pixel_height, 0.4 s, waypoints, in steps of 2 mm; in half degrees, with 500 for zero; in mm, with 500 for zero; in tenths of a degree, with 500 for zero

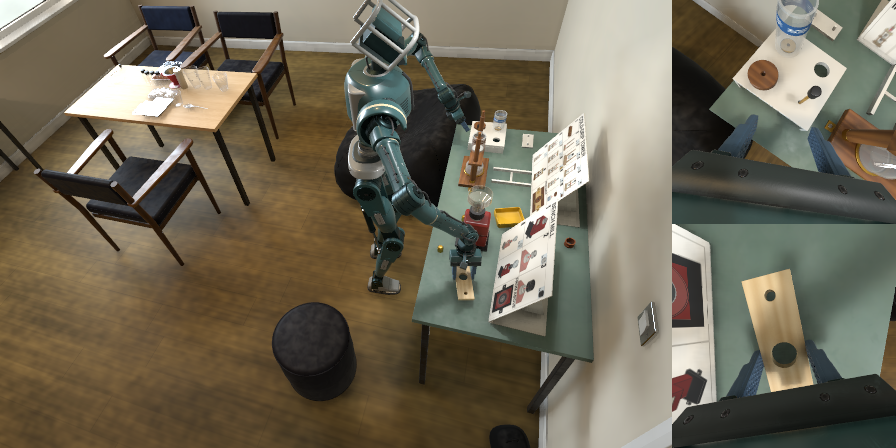R 308 1439 896, -2 98 -21, -100 0 7, 57. L 463 1362 1721, 50 87 4, 9 -1 -100, 70. Base. Camera 2224, -10 76 64, 99 13 0

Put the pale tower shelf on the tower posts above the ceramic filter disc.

R447250426500503500490 L464123431 B500500500
